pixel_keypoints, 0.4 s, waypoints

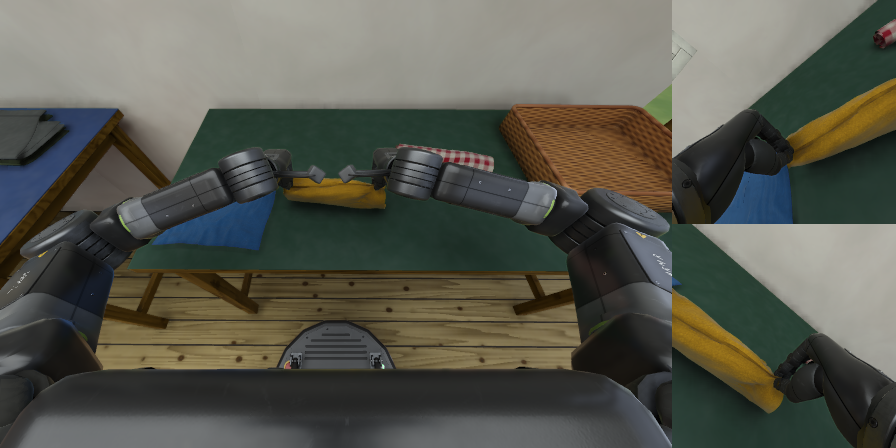R 104 -107 570, 0 35 94, -2 -94 35, 0, tips 15 36 124, 21 48 125, 6 49 124, -12 47 122, -28 49 109. L -121 -103 568, 0 36 93, 1 93 -36, 0, tips 14 -41 124, 20 -47 125, 4 -51 125, -13 -47 122, -28 -49 109. Base. Head 0 54. Camera 1331, 0 -52 -85

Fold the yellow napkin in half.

R549443516539476522538465518t505534483i498481491m500493496r500500500l500500500 L442445516452478522453467518t506468484i499516492m500510495r500499500l500500500 B500500500
